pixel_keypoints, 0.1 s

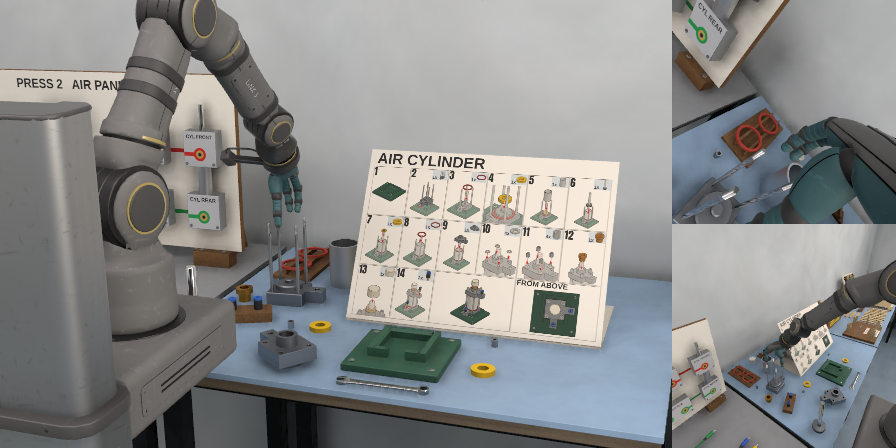R -89 -18 1727, 3 95 31, 24 -31 92, 75, tips 13 -5 104, 18 83 105, 3 83 105. Base. Camera 1414, -2 -96 -27

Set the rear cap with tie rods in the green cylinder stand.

R448426508442538507458510509t500500500i500500500m500500500 B500500500
